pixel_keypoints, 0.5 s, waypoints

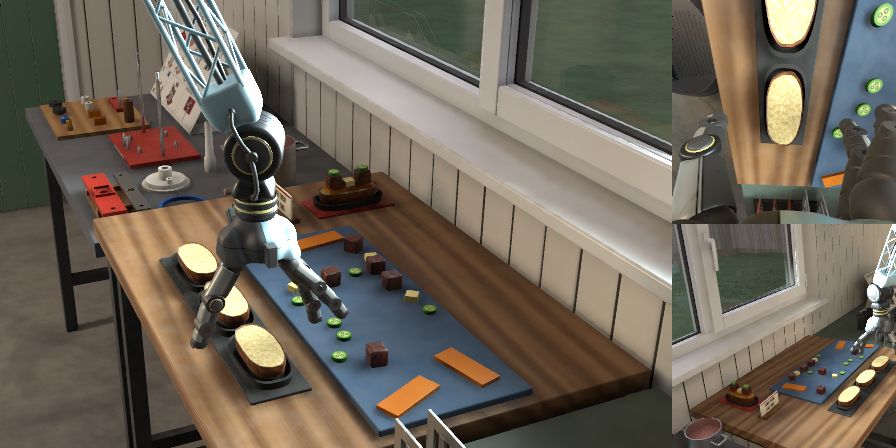R -114 145 1419, -1 91 41, 91 -16 38, 152, tips 0 -91 177, 30 118 162, 0 89 179, -30 120 161. Base. Camera 800, 0 -91 -42

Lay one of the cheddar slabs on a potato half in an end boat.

R432540494385672489480627500t500509499i500507494m500490500r500505496 B500500500
